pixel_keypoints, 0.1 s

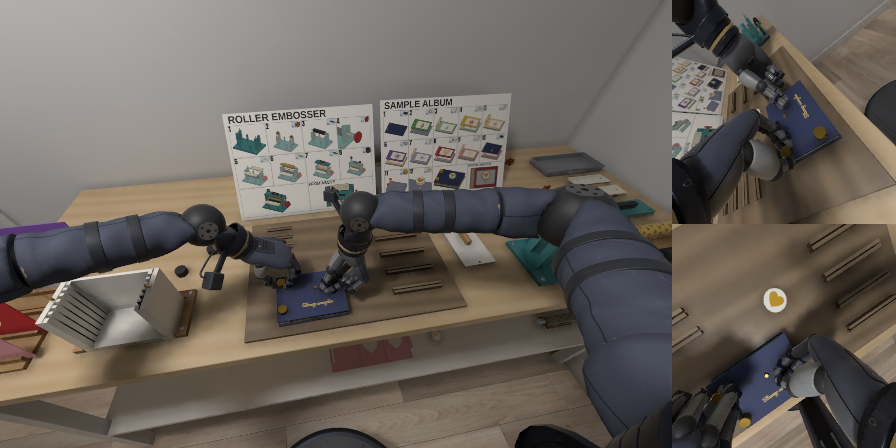R -22 140 599, -63 73 26, 61 26 75, 0, tips 16 42 124, 24 52 125, 5 47 122, -10 41 60, -21 40 55. L -126 133 605, -1 69 72, -98 14 -15, 12, tips 16 -33 124, 24 -58 125, 6 -62 125, -10 -42 57, -22 -41 52. Base. Head -10 46. Camera 576, 0 -70 -72

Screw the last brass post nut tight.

R524537504486593503492594503t500504498i500498499m501504502r500500500l500500500 L435536501440585507448586495t498494498i499503499m500504499r500499499l500499499
